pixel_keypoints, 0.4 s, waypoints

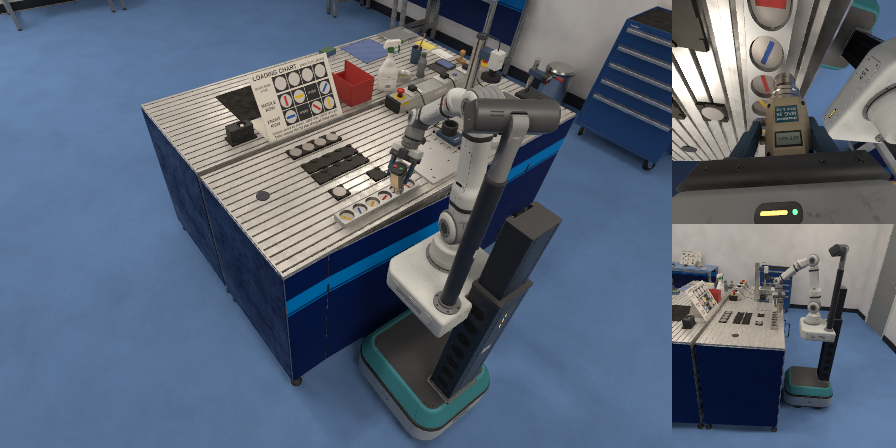R 231 -178 1612, -29 86 41, 79 46 -41, 64. Base. Camera 2071, 3 -69 -72

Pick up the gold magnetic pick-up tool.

R563384531542420512558432515 B500500500
